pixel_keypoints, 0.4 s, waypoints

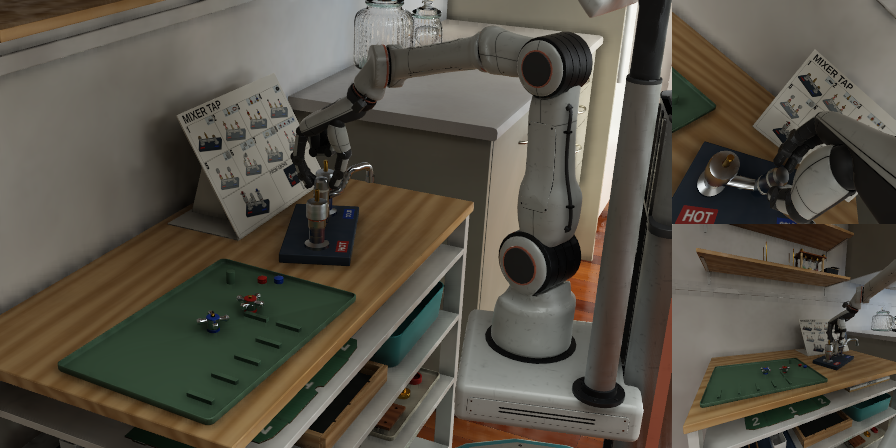R -30 -97 2028, 0 92 40, -92 -15 35, 32, tips 21 40 176, 34 93 178, 9 93 178, -14 57 93, -30 55 84. Base. Camera 857, 1 -92 -40

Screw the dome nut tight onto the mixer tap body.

R484353500498431506471433494t500499500i499500500m500500499r500500499l500500500
